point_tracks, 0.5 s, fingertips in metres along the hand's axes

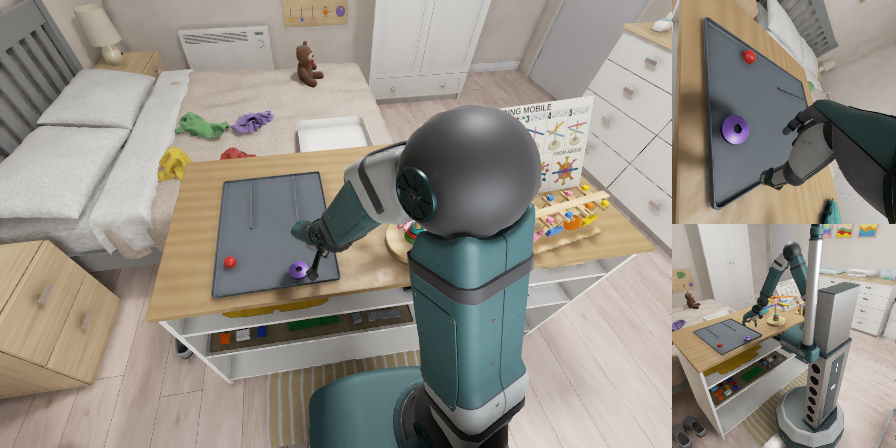R -60 59 792, 17 43 89, -76 -51 40, 45, tips 15 6 124, 15 87 125, 7 44 74. Base. Head -6 50. Camera 1525, 0 -64 -77
0: (299.4, 226.2, 0.686)
1: (321.2, 252.1, 0.779)
2: (303.3, 238.9, 0.805)
3 thumb: (0.015, 0.006, 0.124)
4 index: (0.015, 0.087, 0.125)
5 middle: (0.007, 0.044, 0.074)
base: (0.000, 0.000, 0.000)
head: (-0.096, 0.873)

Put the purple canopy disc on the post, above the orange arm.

0: (281.3, 246.9, 0.704)
1: (305.5, 265.7, 0.804)
2: (286.0, 255.2, 0.824)
3 thumb: (0.015, 0.005, 0.124)
head: (-0.097, 0.872)
